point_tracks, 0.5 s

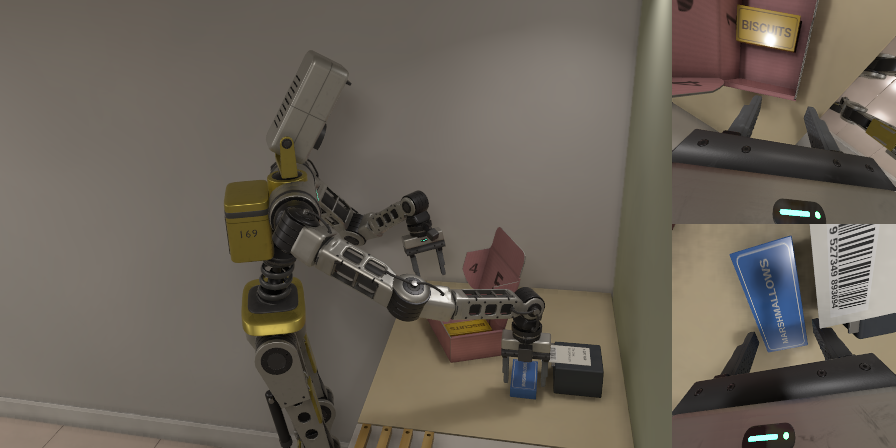R 456 374 1753, 7 92 40, 96 5 -28, 76. L 267 140 2051, 24 94 24, -97 25 -2, 60. Base. Camera 1897, -6 -92 -39
0: (525.4, 335.2, 1.706)
1: (503.3, 375.5, 1.766)
2: (544.1, 379.7, 1.740)
10: (420.5, 232.5, 2.023)
11: (415.8, 275.9, 2.051)
12: (443.2, 268.7, 2.052)
base: (0.000, 0.000, 0.000)

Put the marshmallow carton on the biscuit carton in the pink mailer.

0: (525.4, 342.4, 1.714)
1: (504.7, 382.4, 1.774)
2: (542.8, 386.5, 1.749)
